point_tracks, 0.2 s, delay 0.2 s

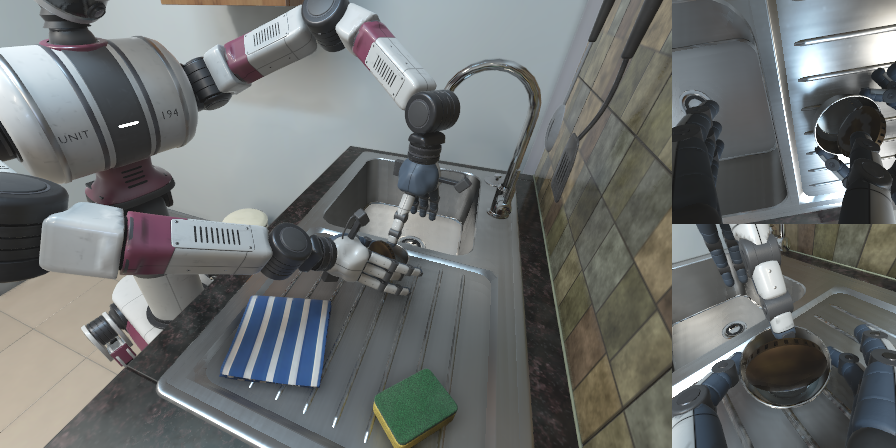R 100 68 646, 79 10 61, 48 51 -71, 78, tips 0 -48 145, 23 78 145, 0 48 147, -23 78 145. L 159 0 681, -4 84 53, -59 41 -70, 126, tips 0 81 143, 23 -74 147, 0 -74 147, -23 -74 147. Camera 1375, 0 -81 -58
0: (338.1, 253.8, 0.573)
1: (370.6, 243.0, 0.681)
2: (399.1, 271.2, 0.611)
3: (0.000, -0.048, 0.145)
4: (0.023, 0.078, 0.145)
5: (0.000, 0.048, 0.147)
6: (-0.023, 0.078, 0.145)
10: (419.2, 170.9, 0.617)
11: (393.1, 238.0, 0.630)
12: (422.4, 210.0, 0.732)
13: (0.000, 0.081, 0.143)
14: (0.023, -0.074, 0.147)
15: (0.000, -0.074, 0.147)
16: (-0.023, -0.074, 0.147)

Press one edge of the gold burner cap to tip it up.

0: (337.9, 253.6, 0.573)
1: (372.5, 244.8, 0.675)
2: (396.6, 268.8, 0.616)
3: (0.000, -0.020, 0.141)
5: (0.000, 0.007, 0.138)
10: (415.8, 170.7, 0.621)
11: (387.7, 236.6, 0.620)
12: (416.6, 214.9, 0.730)
13: (0.000, 0.076, 0.144)
16: (-0.023, -0.074, 0.146)
